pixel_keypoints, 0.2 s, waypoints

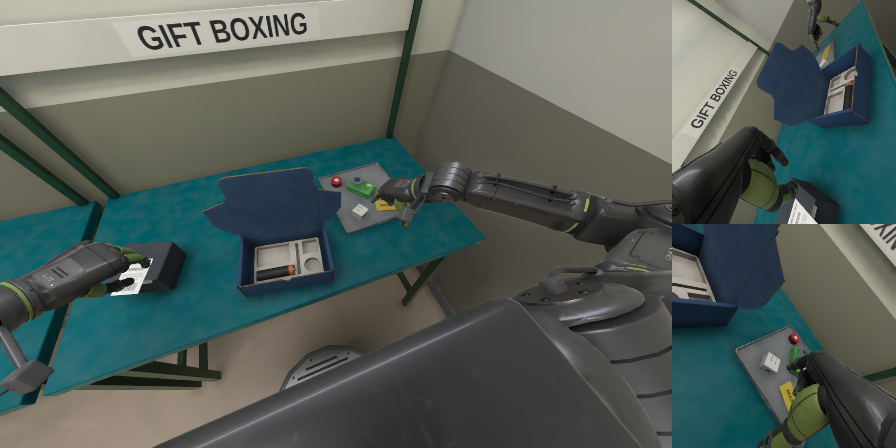R 151 -36 643, 6 51 86, -68 -61 41, 72, tips 15 -12 123, 16 105 124, 7 44 74, -10 40 66, -21 39 59. L -391 95 437, -15 24 96, -55 78 -28, 13, tips 15 -27 124, 15 -66 126, 6 -44 74, -10 -40 66, -21 -39 60. Base. Head -20 53. Camera 586, 0 -60 -80

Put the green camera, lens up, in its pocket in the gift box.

R547419538557471540532447534t500500500i499499501m500500500r500500500l499500500 L241568501292584499308559502t500500500i500499500m500500500r500500500l500500500 B500500500
